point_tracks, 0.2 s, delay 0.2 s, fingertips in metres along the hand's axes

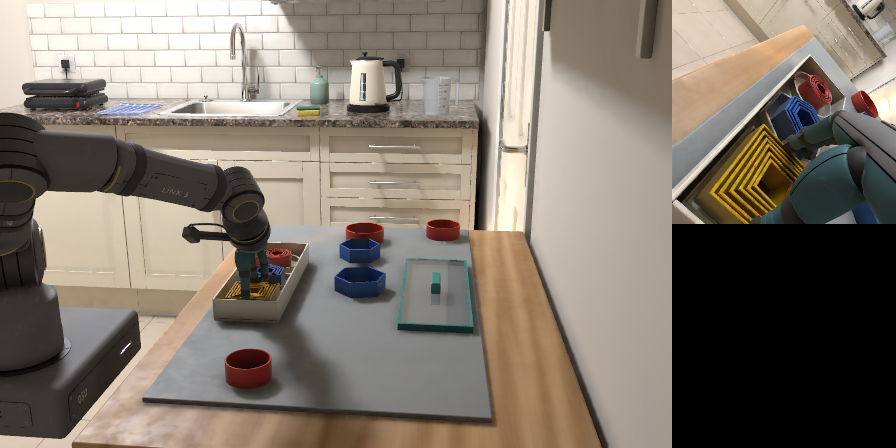R -135 108 1212, 2 96 29, 13 -29 95, 73, tips 13 -5 105, 18 82 106, 4 81 105. Base. Camera 487, -1 -96 -28
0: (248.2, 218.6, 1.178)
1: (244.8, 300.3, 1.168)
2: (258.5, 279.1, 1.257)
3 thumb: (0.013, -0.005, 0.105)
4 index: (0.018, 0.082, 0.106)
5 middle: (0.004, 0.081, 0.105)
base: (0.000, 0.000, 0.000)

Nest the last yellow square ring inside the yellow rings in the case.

0: (248.3, 218.8, 1.178)
1: (244.8, 300.7, 1.167)
2: (258.7, 279.2, 1.257)
4 index: (0.018, 0.084, 0.106)
5 middle: (0.004, 0.082, 0.105)
